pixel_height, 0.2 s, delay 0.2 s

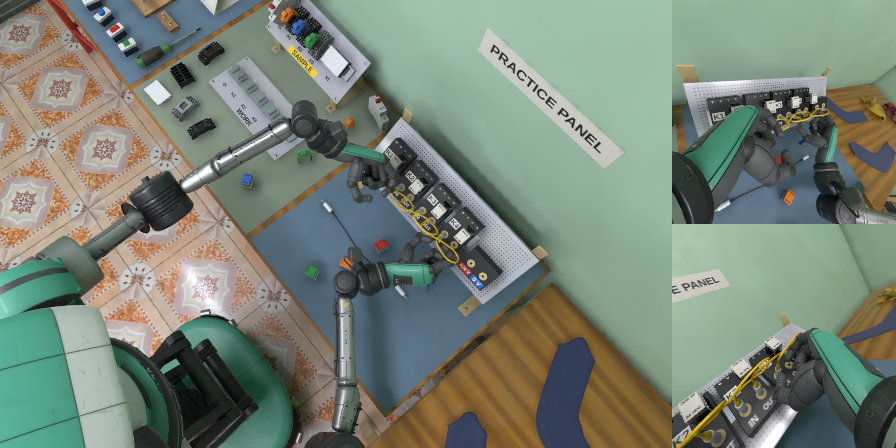R 218 985 280, 63 17 76, 76 -34 -56, 11, tips 17 29 106, 17 65 108, 6 44 74, -10 40 66, -22 40 59. L 82 919 344, 23 57 -79, -88 -22 -41, 11, tips 17 -29 107, 18 -65 108, 6 -44 74, -10 -40 66, -22 -39 60. Base. Camera 1125, 0 95 30, 100 0 0

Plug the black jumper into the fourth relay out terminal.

R432265146488494513501t500500500i499500500m500500499r500500500l501499501 L362196181530496511500t500500500i500500500m500500500r500500499l500500500 B500500500
